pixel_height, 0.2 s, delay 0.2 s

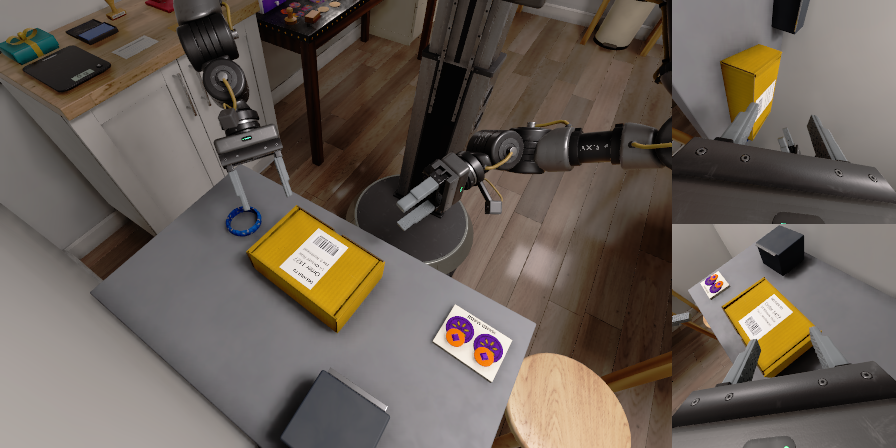R -138 489 410, 30 64 -71, -92 0 -39, 69. L 114 498 374, -82 23 -53, -15 -97 -19, 70. Base. Camera 640, -2 82 58, 100 2 0

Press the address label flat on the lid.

done
